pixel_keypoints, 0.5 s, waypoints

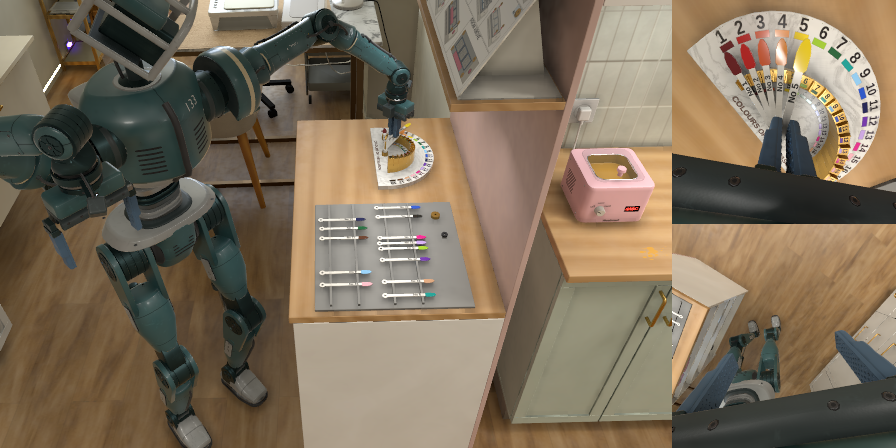R -376 27 986, 1 73 68, -68 50 -53, 110. L 184 -292 1946, 1 74 68, 73 46 -50, 7. Base. Camera 1191, -1 -73 -68

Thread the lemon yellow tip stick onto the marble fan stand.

L559324509558373510554371507 B500500500
